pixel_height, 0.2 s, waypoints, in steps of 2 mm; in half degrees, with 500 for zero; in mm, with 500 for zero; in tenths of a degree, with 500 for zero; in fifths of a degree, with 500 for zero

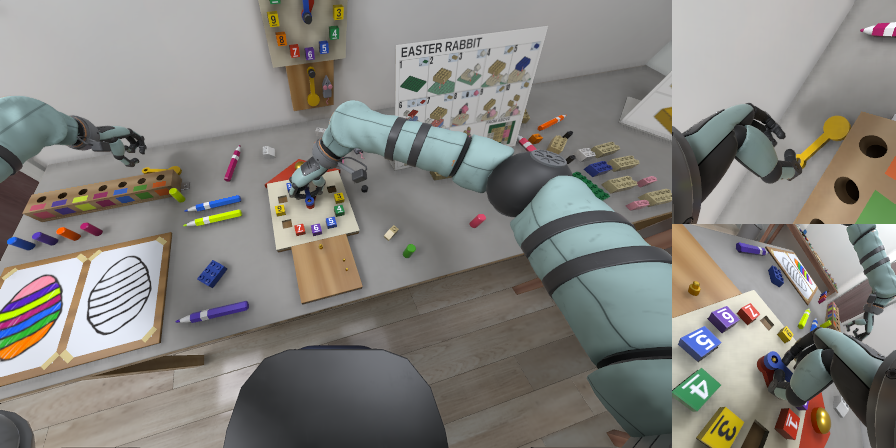R -69 444 329, -4 100 4, -96 -2 -28, 3, tips 15 28 90, 15 48 91, 6 38 54. L -509 424 438, 0 100 -1, -4 -1 -100, 11, tips 14 -23 91, 14 -55 92, 6 -36 62. Base. Head 0 45. Camera 1234, 0 87 50, 100 0 0

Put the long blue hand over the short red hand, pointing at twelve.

R307197394496500498497t500504498i501496498m500500500 L140157405500500500499t500500500i500500500m500500500 B500500500 E499500
